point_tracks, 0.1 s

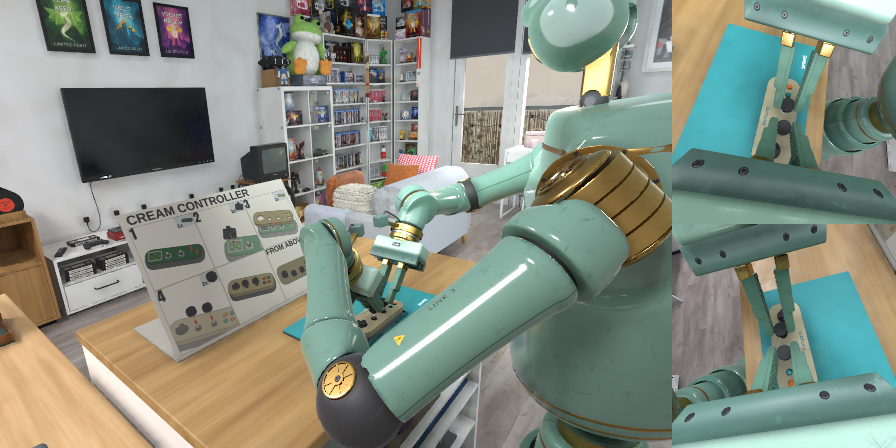R 100 148 825, -36 91 -22, -77 -16 62, 18. L 72 158 794, 43 60 67, 76 15 -63, 18. Base. Camera 1317, -4 -95 -29
0: (402.0, 241.5, 0.852)
1: (391.2, 297.3, 0.813)
2: (375.5, 292.3, 0.837)
10: (346.3, 270.9, 0.714)
11: (379.3, 305.2, 0.782)
12: (363.4, 299.9, 0.806)
base: (0.000, 0.000, 0.000)

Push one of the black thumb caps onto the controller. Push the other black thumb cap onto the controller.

0: (401.8, 243.0, 0.853)
1: (387.2, 297.5, 0.820)
2: (378.9, 294.9, 0.833)
10: (346.3, 272.7, 0.715)
11: (375.4, 305.5, 0.789)
12: (367.1, 302.7, 0.801)
